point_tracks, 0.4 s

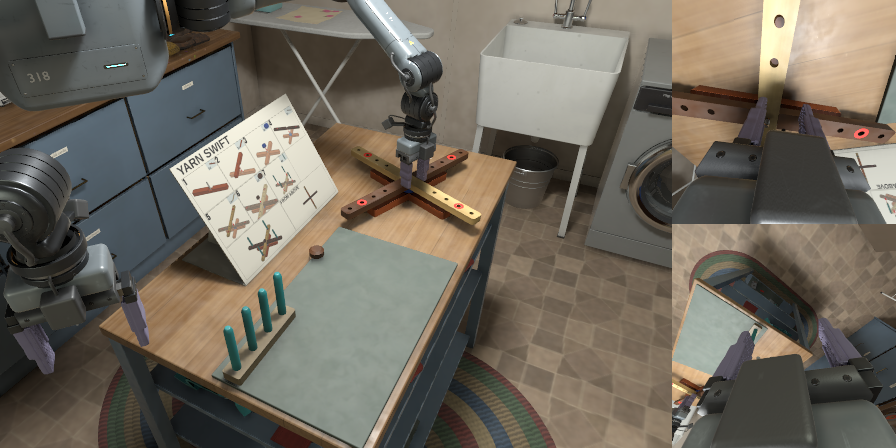R -280 140 586, 3 79 61, -94 24 -26, 94. L 203 -118 1312, 3 79 61, -78 40 -48, 47. Base. Camera 789, -3 -79 -61
0: (56.1, 266.7, 0.514)
1: (144.7, 329.0, 0.601)
2: (40.6, 358.2, 0.572)
10: (416.0, 136.2, 1.239)
11: (403.6, 182.3, 1.296)
12: (422.0, 173.1, 1.328)
base: (0.000, 0.000, 0.000)

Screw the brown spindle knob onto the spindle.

0: (55.9, 266.7, 0.513)
1: (144.5, 329.1, 0.601)
2: (40.3, 358.3, 0.571)
10: (389.6, 145.0, 1.187)
11: (376.6, 193.0, 1.242)
12: (398.6, 182.6, 1.277)
